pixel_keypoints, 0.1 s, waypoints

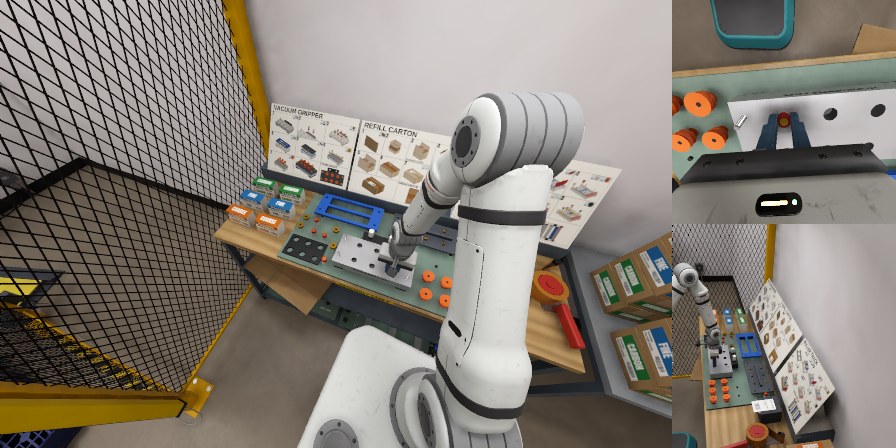R 194 162 784, 0 62 79, -93 -28 22, 18. Base. Camera 1574, 0 -62 -79

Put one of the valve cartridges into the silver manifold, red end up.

R561541501561571498547564503 B501500500
